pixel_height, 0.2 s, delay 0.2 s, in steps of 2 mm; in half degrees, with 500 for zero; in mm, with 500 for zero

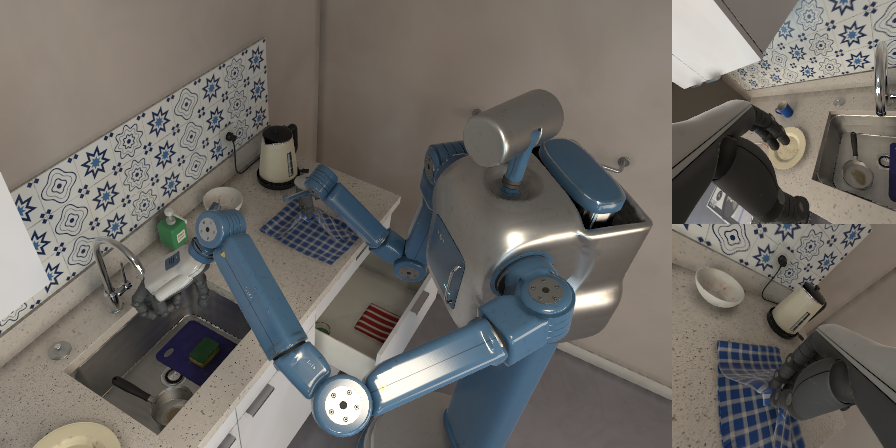R -38 1331 1488, 7 99 9, -31 -6 95, 0, tips 23 53 178, 35 70 178, 8 69 177, -15 61 80, -31 59 72. L -328 1078 856, 0 100 0, 97 0 25, 91, tips 22 -9 177, 34 -119 178, 8 -123 178, -14 -57 94, -30 -56 85. Camera 2432, 3 68 73, 100 -5 0

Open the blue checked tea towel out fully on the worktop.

R293188591512494493500t507557469i491475487m497475484r500500500l501500500 L181302674503500501472t500483500i500512500m501515500r500500500l500500500
